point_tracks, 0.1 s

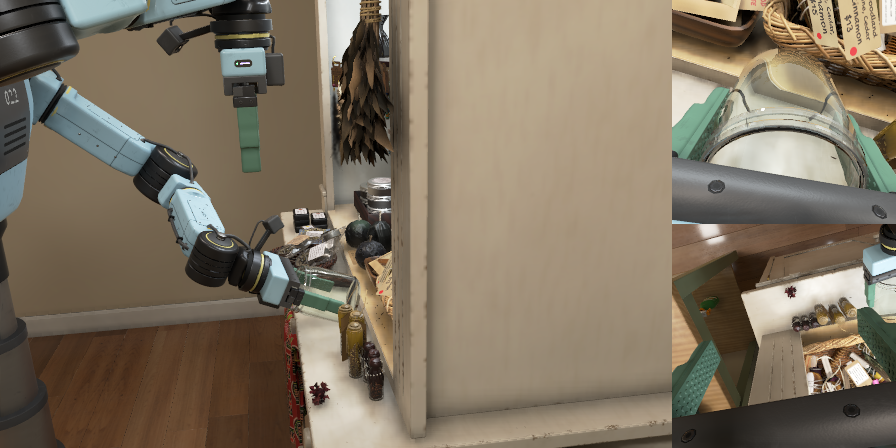R -102 -88 764, 4 95 31, -12 -30 95, 110. L -12 120 1071, 89 31 33, 24 30 -92, 83. Camera 485, -4 -95 -31
0: (242.2, 47.4, 0.728)
1: (250.1, 161.3, 0.703)
2: (250.7, 140.5, 0.826)
10: (262.4, 273.7, 1.031)
11: (335.3, 306.8, 1.023)
12: (321.3, 282.1, 1.119)

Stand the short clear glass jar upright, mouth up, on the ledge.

0: (242.1, 47.1, 0.727)
1: (250.0, 161.1, 0.703)
2: (250.6, 140.3, 0.826)
10: (267.4, 261.4, 1.027)
11: (334.4, 303.6, 1.027)
12: (321.9, 281.1, 1.113)
